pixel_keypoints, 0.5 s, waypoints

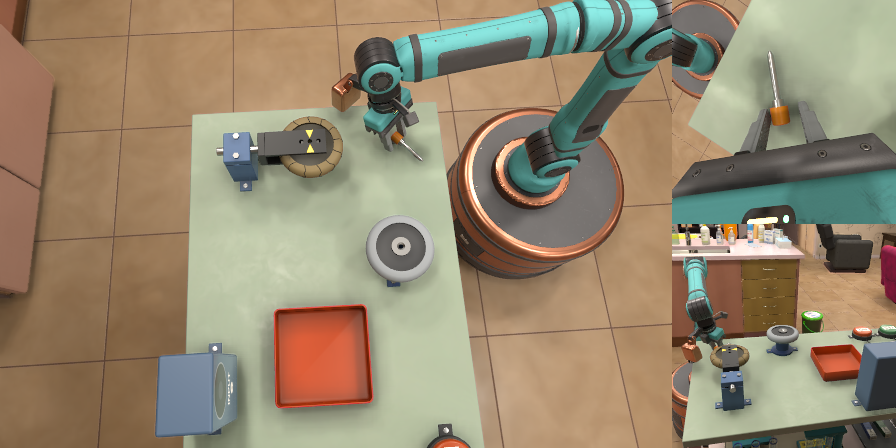R 138 -200 1100, 26 48 84, -64 74 -22, 40. Camera 1996, 0 -28 -96

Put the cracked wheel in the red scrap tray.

R549306472564348476549375474
